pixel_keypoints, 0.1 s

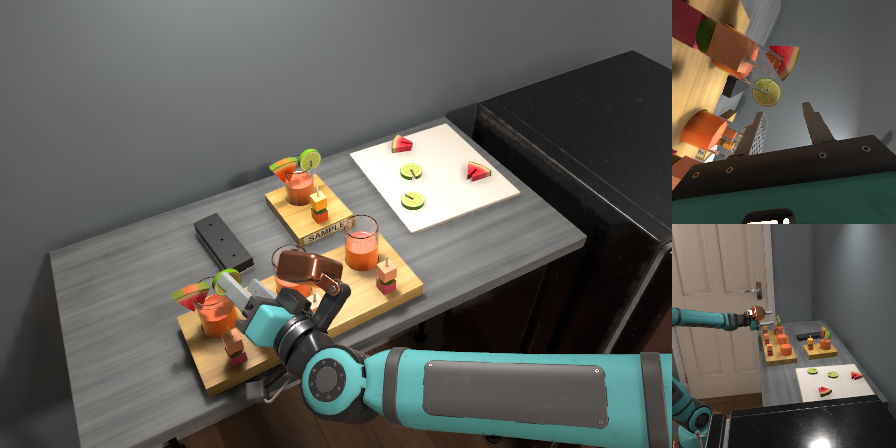R -135 88 780, -65 -46 60, -57 -23 -79, 50. Base. Camera 1625, -5 -71 -70

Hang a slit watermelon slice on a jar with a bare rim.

R480615496440555495408542493 B500500500
